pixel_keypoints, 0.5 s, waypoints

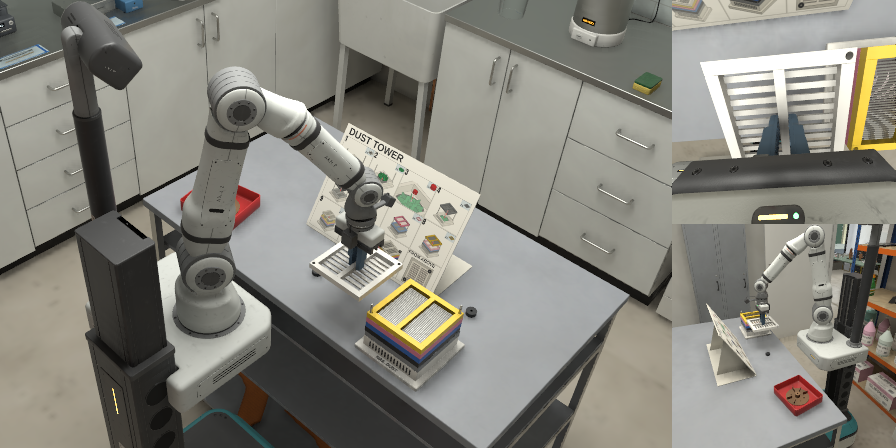R 48 90 1878, -5 76 65, 73 47 -49, 11. Base. Camera 2283, 6 -76 -65

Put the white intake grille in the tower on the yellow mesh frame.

R556505458546562460554570461 B500500500
